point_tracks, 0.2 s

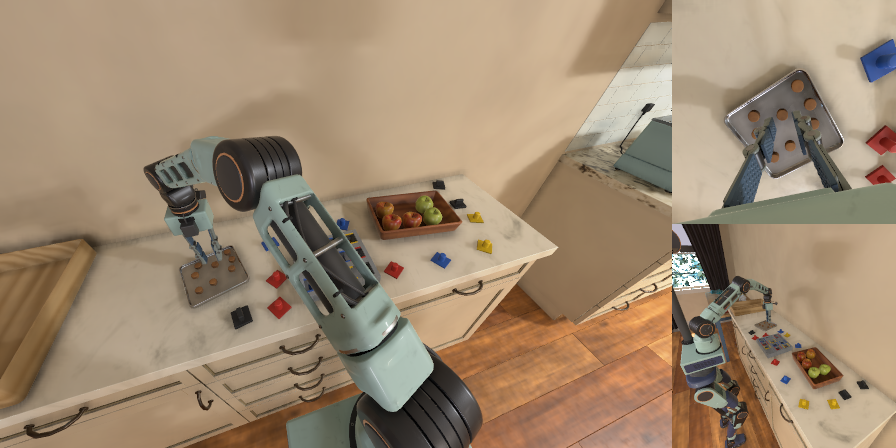R -378 94 751, 0 73 68, 95 -21 22, 30. Base. Camera 637, 0 -73 -68
0: (194.3, 225.1, 0.669)
1: (200.7, 256.0, 0.745)
2: (218.3, 252.1, 0.756)
base: (0.000, 0.000, 0.000)

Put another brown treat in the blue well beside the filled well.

0: (196.3, 230.3, 0.682)
1: (202.4, 260.2, 0.759)
2: (219.7, 256.3, 0.770)
